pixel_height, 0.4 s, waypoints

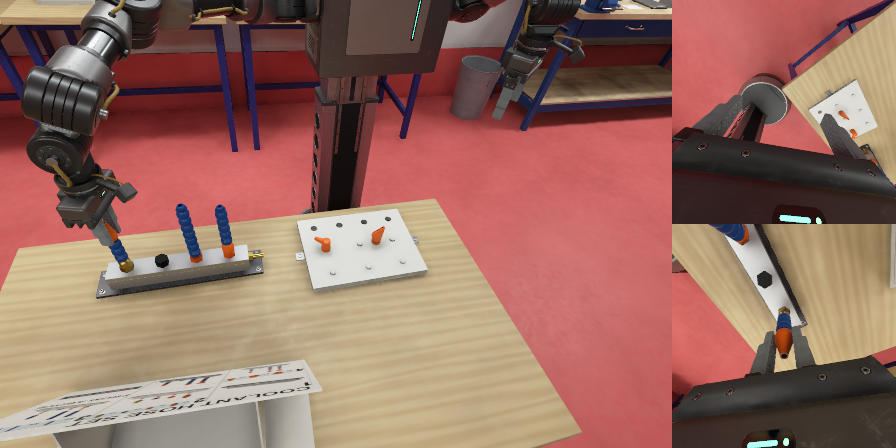R -403 568 485, -1 100 0, -2 0 -100, 23. L 431 391 793, 0 100 0, -60 0 -80, 110. Base. Camera 729, 6 72 69, 100 -8 0

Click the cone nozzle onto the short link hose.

R111236150500500500477 L506103337500500500500 B500500500
